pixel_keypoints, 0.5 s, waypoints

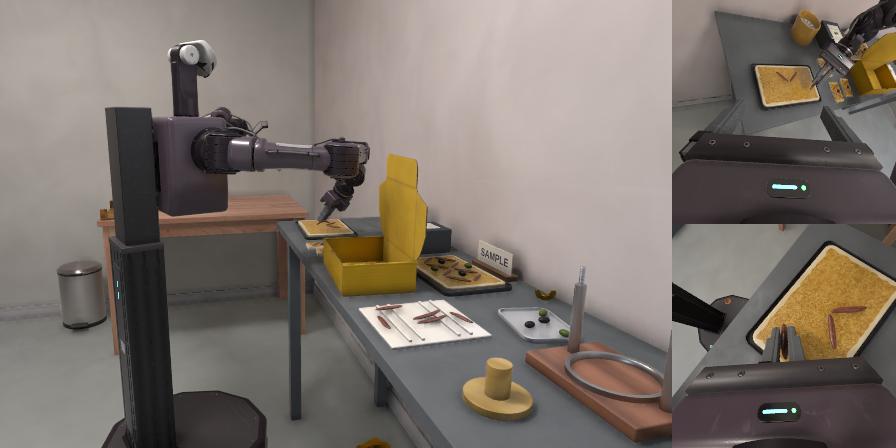R -47 -21 1681, -52 69 51, 57 -17 81, 10. L -233 -230 1856, 72 67 -15, -11 -11 -99, 110. Base. Camera 394, 1 -98 -21

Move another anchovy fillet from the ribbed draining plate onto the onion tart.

R504465511482503507489500512 L417380499435404499443415499 B500500500
